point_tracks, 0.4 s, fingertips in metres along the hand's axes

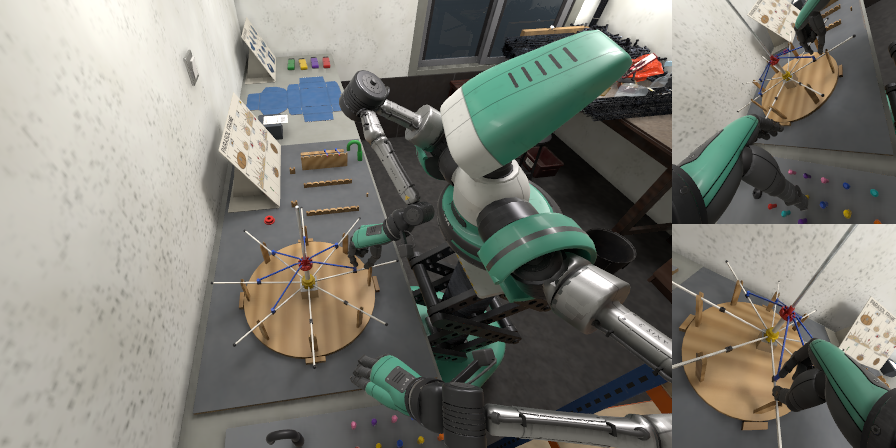R 68 107 848, -8 73 68, -98 -20 9, 5, tips 15 32 125, 16 61 125, 7 44 74, -10 40 66, -21 39 59. L 104 312 595, 2 69 72, 68 52 -52, 96, tips 15 12 123, 21 -106 124, 4 -106 125, -12 -107 122, -28 -104 102. Base. Camera 826, -2 -69 -73
0: (367.1, 231.1, 0.766)
1: (365.0, 263.9, 0.846)
2: (355.7, 261.9, 0.849)
3 thumb: (0.015, 0.032, 0.125)
4 index: (0.016, 0.061, 0.125)
5 middle: (0.007, 0.044, 0.074)
6 ring: (-0.010, 0.040, 0.066)
7 little: (-0.021, 0.039, 0.059)
10: (397.7, 365.2, 0.509)
11: (414.8, 413.8, 0.565)
12: (367.5, 365.1, 0.625)
13 thumb: (0.015, 0.012, 0.123)
14 index: (0.021, -0.106, 0.124)
15 middle: (0.004, -0.106, 0.125)
16 ring: (-0.012, -0.107, 0.122)
17 little: (-0.028, -0.104, 0.102)
base: (0.000, 0.000, 0.000)

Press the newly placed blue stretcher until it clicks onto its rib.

0: (366.8, 232.6, 0.771)
1: (364.8, 265.1, 0.851)
2: (355.5, 263.0, 0.853)
4 index: (0.016, 0.061, 0.126)
7 little: (-0.021, 0.040, 0.059)
10: (397.7, 365.1, 0.509)
11: (414.8, 413.8, 0.565)
12: (367.5, 365.0, 0.626)
